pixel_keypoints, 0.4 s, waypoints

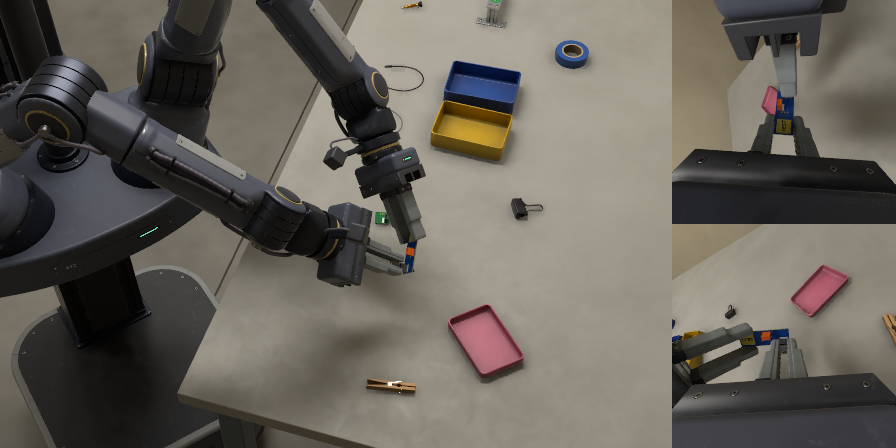R 85 59 1467, 76 30 58, -16 95 -28, 9. L 113 14 1489, 35 94 1, -49 17 86, 24. Camera 1275, -2 -64 -77

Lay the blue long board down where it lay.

R488519496550545495548564497 L546401500569515493576511507
